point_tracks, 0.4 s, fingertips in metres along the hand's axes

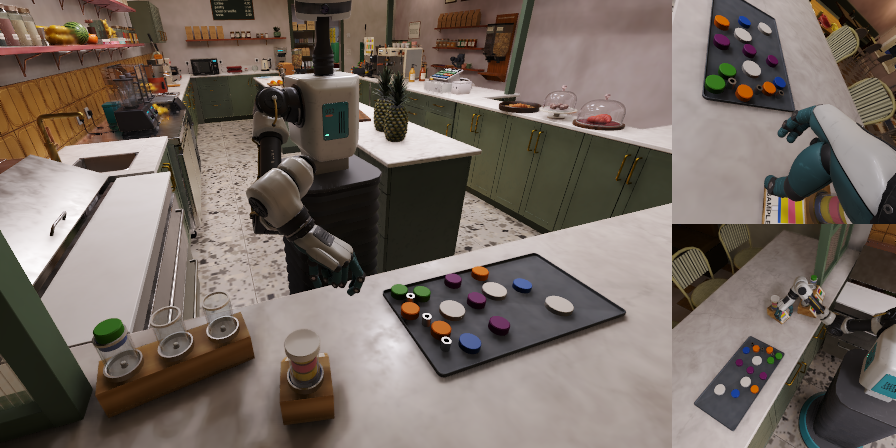R -3 122 681, 3 88 48, 97 9 -22, 54, tips 15 12 124, 24 81 125, 6 82 125, -10 40 66, -21 39 60. Base. Camera 580, -2 -88 -48
0: (331.6, 232.3, 0.623)
1: (315.8, 281.3, 0.689)
2: (351.6, 286.0, 0.673)
3 thumb: (0.015, 0.012, 0.124)
4 index: (0.024, 0.081, 0.125)
5 middle: (0.006, 0.082, 0.125)
6 ring: (-0.010, 0.040, 0.066)
7 little: (-0.021, 0.039, 0.060)
base: (0.000, 0.000, 0.000)

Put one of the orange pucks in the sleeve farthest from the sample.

0: (376.8, 239.1, 0.665)
1: (357.7, 287.4, 0.722)
2: (392.3, 286.0, 0.723)
7 little: (-0.021, 0.040, 0.059)
